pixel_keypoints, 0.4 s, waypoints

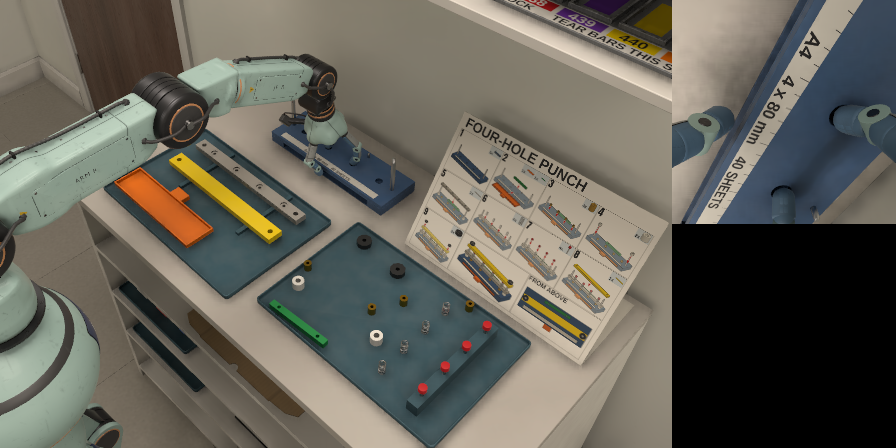R -6 -150 1639, 16 57 81, 69 -65 32, 75, tips 0 -46 147, 40 23 147, -40 23 147. Base. Camera 1125, 0 -69 -73

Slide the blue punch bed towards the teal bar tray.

R484346503476422500508383503t500500500i500500500m500500500
